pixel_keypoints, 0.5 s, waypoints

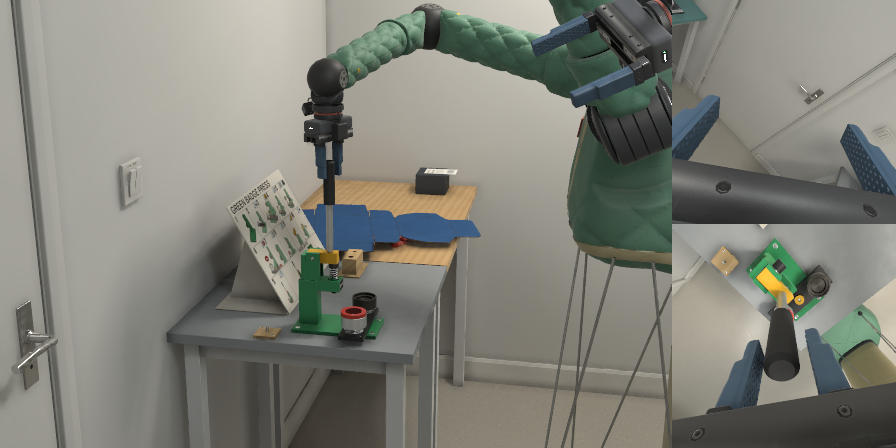R -14 -118 2080, 2 96 28, 69 -22 69, 38. L 275 -188 1134, -91 41 7, -23 -64 74, 110. Base. Camera 842, -1 -96 -28

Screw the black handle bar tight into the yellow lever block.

R490341500497425497488416503 L813208500702230500744312500 B500500500
